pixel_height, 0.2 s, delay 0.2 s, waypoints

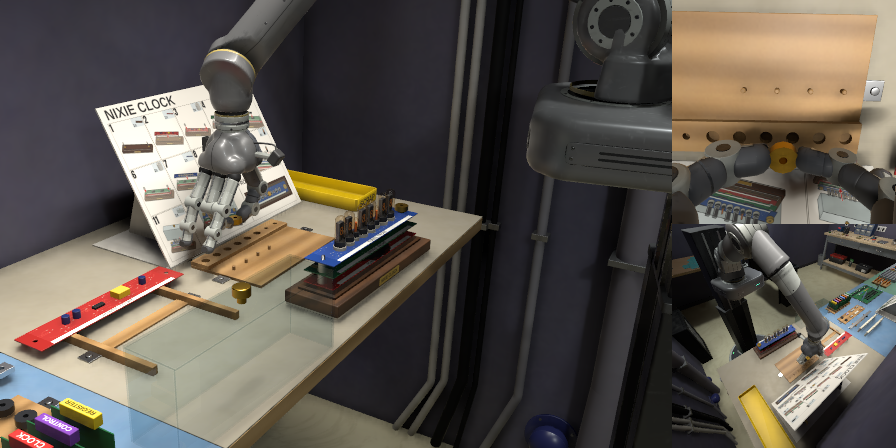R -169 478 1214, 1 100 0, -52 0 -85, 19, tips 0 -23 157, 30 108 170, 0 19 159, -30 96 176. Base. Camera 541, 1 36 93, 100 -3 0

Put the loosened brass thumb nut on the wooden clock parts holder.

R232243018501497501486t500503499i500500500m500494497r500500500 B500500500
